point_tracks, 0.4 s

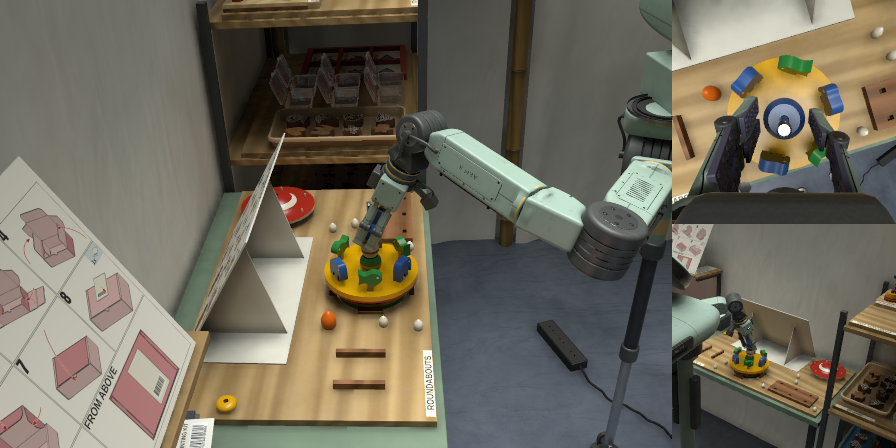R 70 14 1420, -33 72 62, 37 -51 78, 54. Base. Camera 916, -6 -85 -53
0: (393.7, 184.2, 1.346)
1: (364.3, 240.2, 1.391)
2: (376.8, 220.6, 1.449)
base: (0.000, 0.000, 0.000)

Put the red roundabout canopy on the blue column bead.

0: (406.6, 160.9, 1.318)
1: (377.6, 219.5, 1.364)
2: (387.3, 199.1, 1.422)
